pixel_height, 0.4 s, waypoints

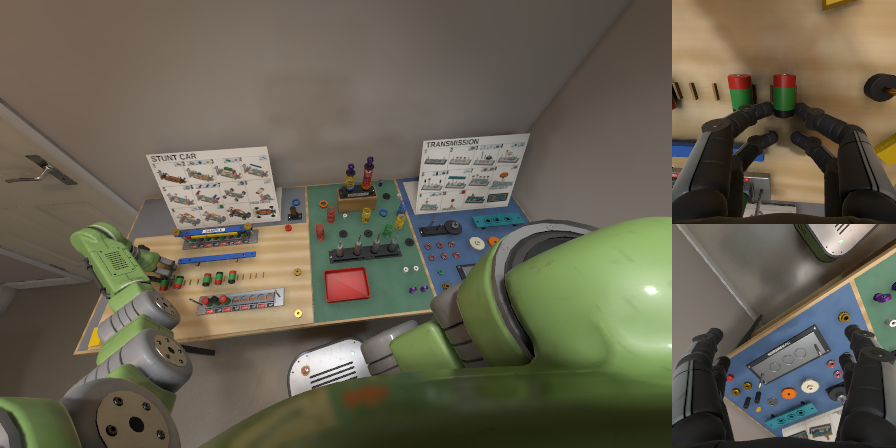R 518 613 169, 0 100 0, -90 0 44, 126, tips 18 -74 147, 18 74 147, -18 74 147, -18 -74 147. L -601 760 283, 5 100 1, -99 5 -10, 21, tips 18 18 147, 18 -19 147, -18 -14 146, -18 16 146. Base. Camera 791, 0 84 55, 100 0 0

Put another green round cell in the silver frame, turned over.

R526295178500500500500 L160275049500500500497t500498499i500502500m500500500r500500500 B500500500
